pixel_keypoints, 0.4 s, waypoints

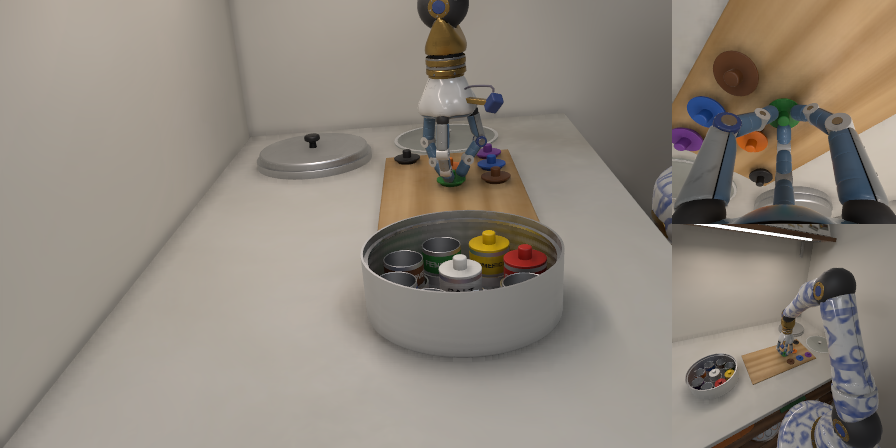R 181 -86 1129, 10 93 36, -98 16 -12, 17, tips 0 -16 146, 15 9 147, -13 7 146. Base. Camera 388, -10 -92 -37

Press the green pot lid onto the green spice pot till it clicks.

R609305500622415500604419500t500502500i495496500m503499499 B500500500
